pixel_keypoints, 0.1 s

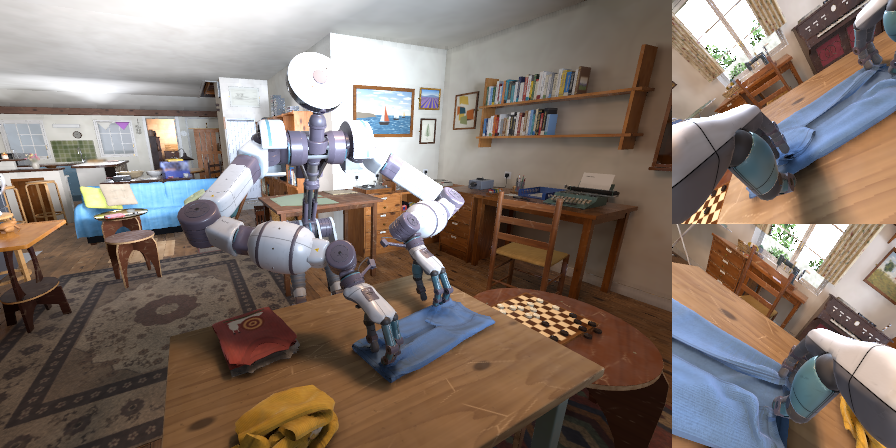R 115 314 748, 10 99 12, 52 5 -85, 34, tips 21 31 153, 30 85 155, 6 85 155. L 306 239 973, 11 99 13, -52 -5 86, 36, tips 21 -30 153, 30 -86 154, 6 -86 154. Base. Camera 1308, -2 -96 -27

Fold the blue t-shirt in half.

R541615504535674515551691508t500499500i500501500m500501500 L589554502583602511599611503t500500500i500500500m500500500 B500500500
